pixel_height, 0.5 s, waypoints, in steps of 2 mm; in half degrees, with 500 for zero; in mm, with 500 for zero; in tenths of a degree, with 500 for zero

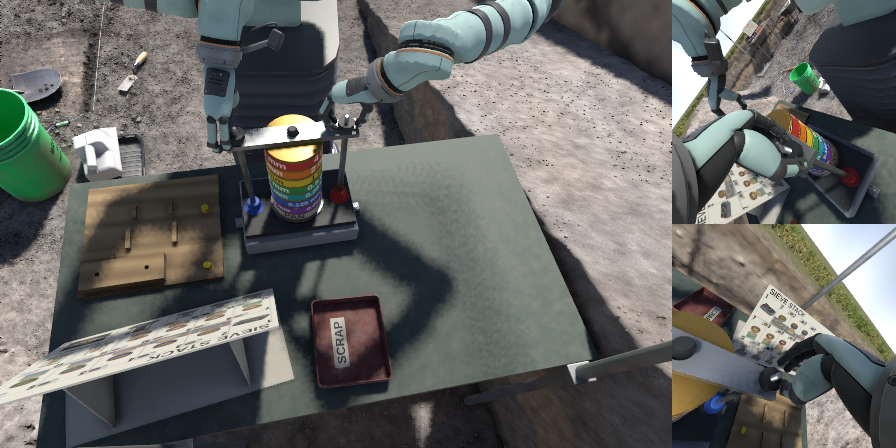R -152 550 449, 0 100 -1, -20 -1 -98, 16, tips 3 36 99, 18 65 106, 3 65 105. L 42 554 485, 0 100 0, 99 0 -16, 28, tips 21 -19 104, 18 -61 105, 3 -58 105. Base. Camera 1587, 4 89 46, 100 -4 0

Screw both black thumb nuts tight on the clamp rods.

R235132517501482500530t513473506i500500500m500500500 L348121517500481500511t492506500i500497500m501494500 B500500501
